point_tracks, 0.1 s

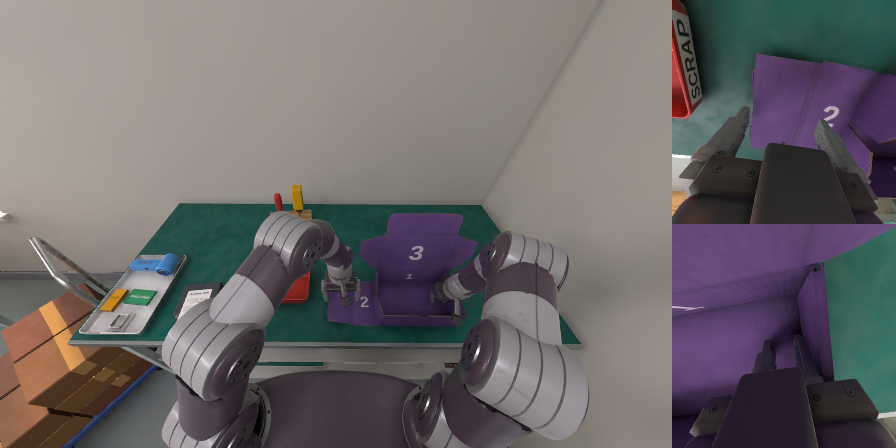R 364 261 796, 3 49 87, 100 -2 -2, 29. L 19 248 771, 5 71 70, 100 -3 -4, 94. Base. Head 1 44. Camera 761, 0 -72 -70
0: (451.9, 288.8, 0.691)
1: (430.6, 296.6, 0.797)
2: (444.4, 296.5, 0.795)
10: (339.3, 275.9, 0.687)
11: (357.3, 294.8, 0.769)
12: (324.1, 295.3, 0.774)
base: (0.000, 0.000, 0.000)
head: (0.010, 0.771)

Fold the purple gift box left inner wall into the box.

0: (451.9, 290.3, 0.698)
1: (429.6, 297.3, 0.804)
2: (443.5, 297.4, 0.804)
10: (337.1, 280.3, 0.706)
11: (354.9, 298.3, 0.787)
12: (322.6, 298.7, 0.792)
